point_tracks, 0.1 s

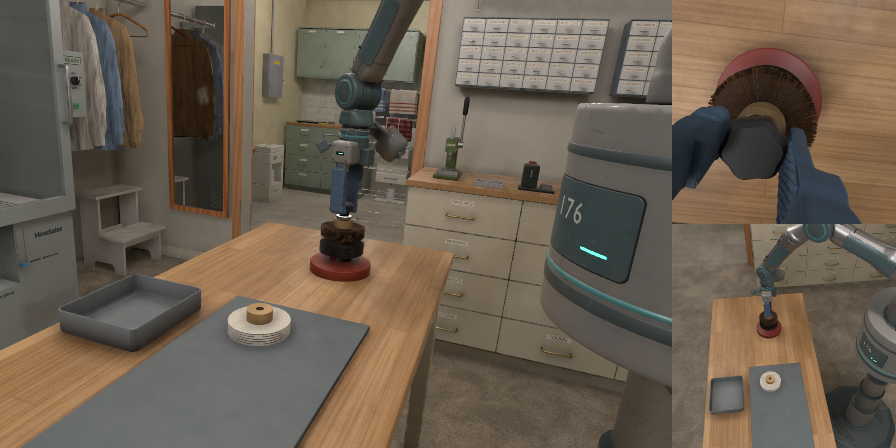R 29 -39 1042, -7 96 27, 49 -20 85, 40. Base. Camera 1202, 7 -96 -26
0: (352.2, 152.5, 1.009)
1: (341.4, 208.1, 1.016)
2: (353.9, 203.6, 1.067)
base: (0.000, 0.000, 0.000)

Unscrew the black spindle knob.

0: (347.8, 151.9, 1.011)
1: (343.2, 207.7, 1.019)
2: (343.8, 202.7, 1.067)
